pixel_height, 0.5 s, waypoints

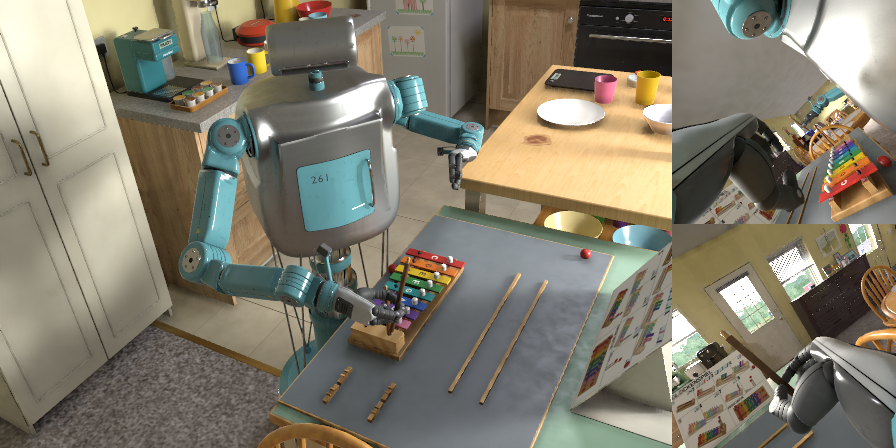R 53 859 1013, 92 26 30, 31 0 -95, 0, tips 18 35 106, 19 55 108, 7 45 63. L 232 917 1552, -24 64 -73, 20 76 61, 19, tips 16 -23 106, 17 -71 108, 7 -44 74. Base. Camera 1098, -5 54 84, 100 9 0

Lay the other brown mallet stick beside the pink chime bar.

R375277227509483478501t501506497i501494497m500500500 L452186182500500500501t500500500i500500500m500500500 B500500500
